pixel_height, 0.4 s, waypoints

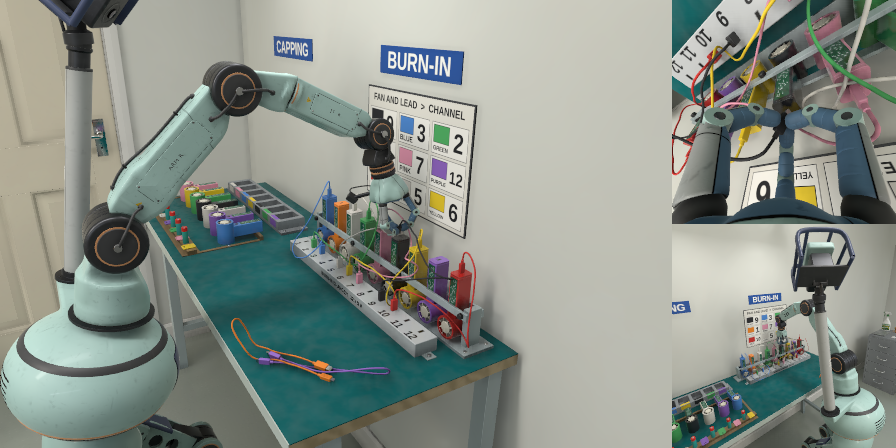R 152 504 1229, 27 96 -4, 52 -11 85, 8, tips 0 -13 133, 9 5 130, -9 9 133. Base. Camera 683, 0 37 93, 100 1 0

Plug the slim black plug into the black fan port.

R400233172500500500493t500505496i499499499m506492494 B500500500
